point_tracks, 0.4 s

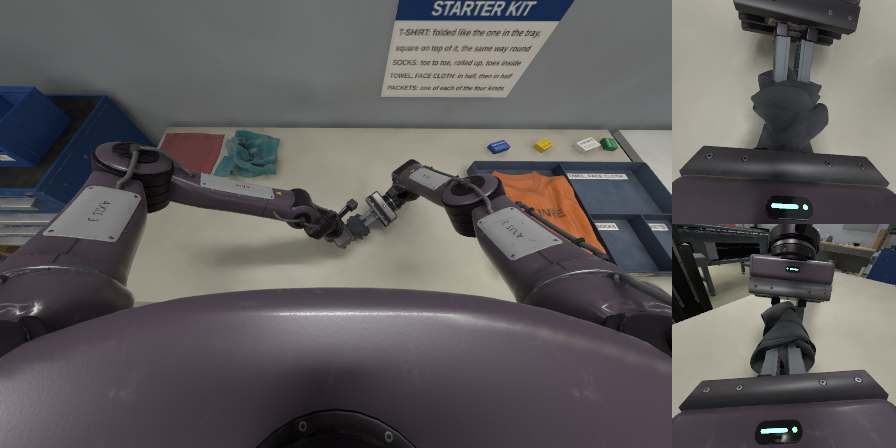R 71 8 744, -80 59 7, -57 -80 20, 10. L 44 30 757, 42 16 89, 53 76 -38, 19. Base. Head 0 63. Camera 713, 0 -45 -89
0: (386.0, 203.7, 0.736)
1: (359.1, 228.9, 0.741)
2: (353.8, 221.7, 0.747)
10: (333.0, 227.0, 0.649)
11: (351.4, 236.5, 0.749)
12: (345.0, 227.5, 0.764)
base: (0.000, 0.000, 0.000)
head: (-0.001, 1.100)

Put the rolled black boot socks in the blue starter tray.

0: (387.1, 203.2, 0.735)
1: (360.2, 228.5, 0.740)
2: (354.7, 221.1, 0.746)
10: (333.4, 226.7, 0.649)
11: (351.2, 235.4, 0.751)
12: (346.0, 228.1, 0.763)
head: (0.001, 1.099)
